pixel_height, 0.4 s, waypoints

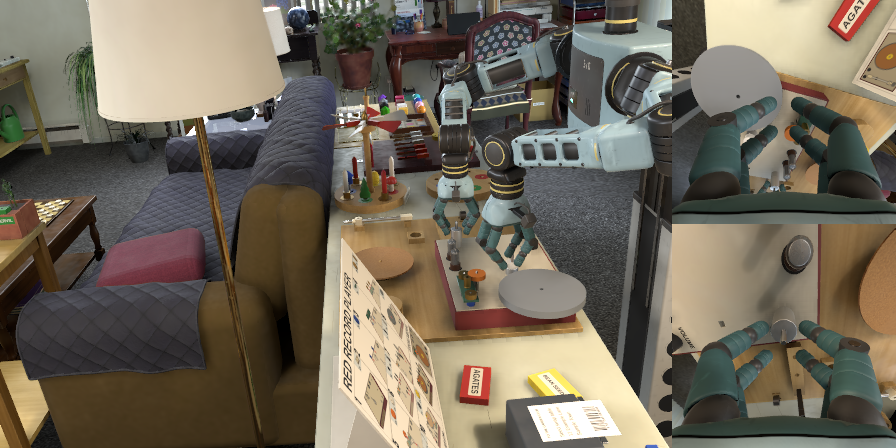R 229 665 1379, 0 100 0, -99 0 15, 30, tips 18 -23 131, 19 23 131, -19 21 130, -19 -21 131. L 272 593 1073, 1 100 2, -97 1 -25, 14, tips 18 15 131, 19 -15 131, -19 -15 131, -19 14 131. Base. Camera 772, -4 42 91, 100 10 0

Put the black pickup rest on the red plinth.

R448227105500380500479t500504500i500496500m500497501r500504501 L505256179500500500499t500500500i500501499m500501499r500500500 B500500500
